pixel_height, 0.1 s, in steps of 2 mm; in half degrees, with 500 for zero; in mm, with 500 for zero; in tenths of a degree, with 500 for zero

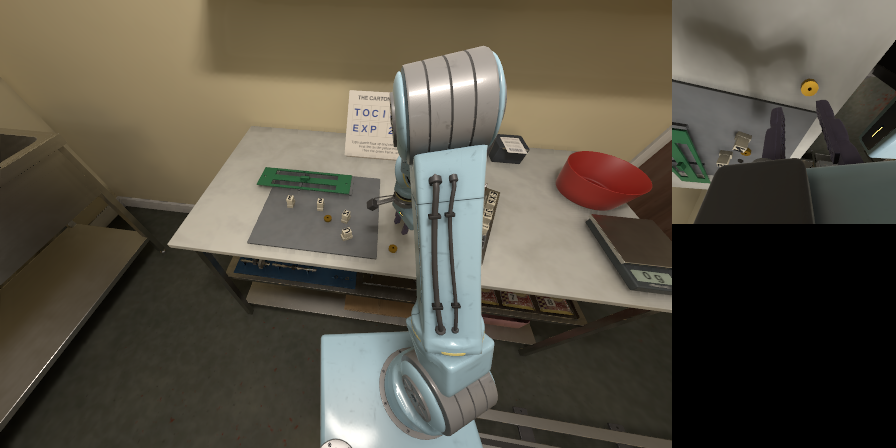R 188 555 461, 0 100 0, 34 0 -94, 33. Base. Camera 1449, 0 78 63, 100 0 0

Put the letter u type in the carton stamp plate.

R385220447500467500500 B500500500
